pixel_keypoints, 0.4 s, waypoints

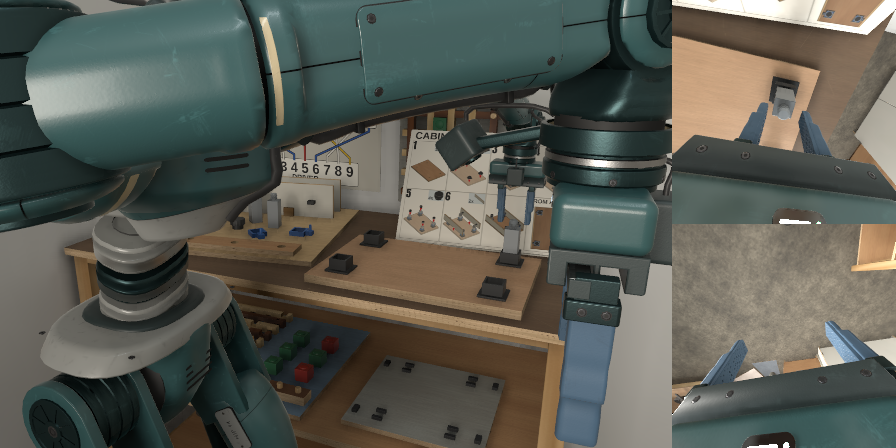R 151 89 363, 0 96 29, 36 -27 89, 110. L 382 -14 1236, 0 96 28, 90 12 -42, 44. Base. Camera 462, 0 -96 -29

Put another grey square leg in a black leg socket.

R761431500 L651365514663450513631445515 B500500500
